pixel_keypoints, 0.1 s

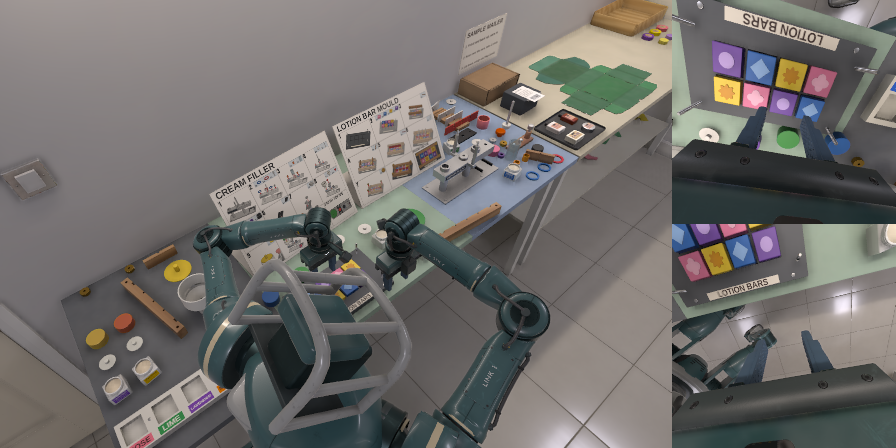R 156 144 1067, 5 67 74, 79 -48 39, 48. L -34 137 1183, 5 68 74, -79 48 -39, 48. Base. Camera 1056, -5 -68 -73

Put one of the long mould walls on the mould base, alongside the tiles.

L484530500 B501499504
